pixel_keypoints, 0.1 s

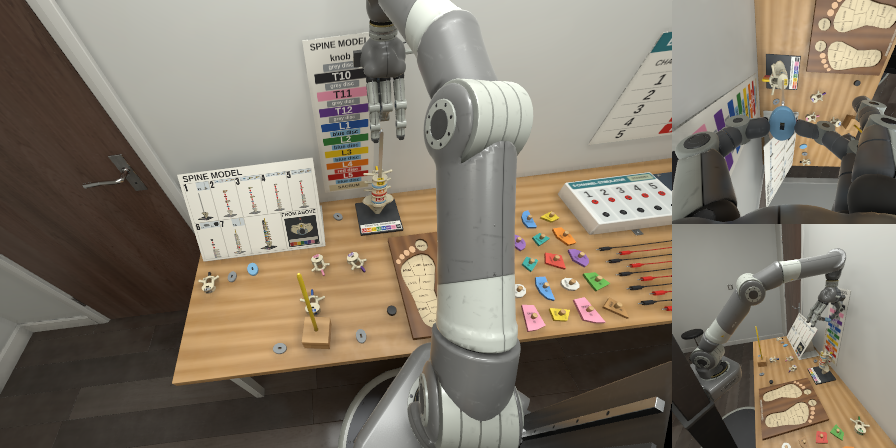R 114 -287 784, 8 64 76, 10 76 -64, 29, tips 0 -29 158, 30 97 175, 0 23 160, -30 98 174. Base. Camera 858, -8 -63 -77

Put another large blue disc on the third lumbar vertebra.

R548277527543340519546351533t500504499i500500500m500495498r500500500 B500500500
